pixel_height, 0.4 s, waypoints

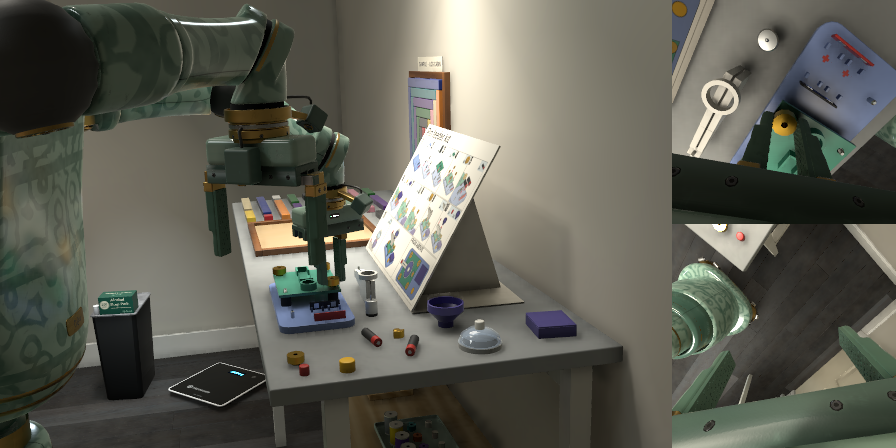R -84 198 763, 0 100 0, 89 0 -46, 110. L -27 357 1174, 1 100 0, -87 1 -50, 23. Base. Camera 414, -1 22 97, 100 5 0

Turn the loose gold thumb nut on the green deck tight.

R267247216 L330276055501603500477 B500500500
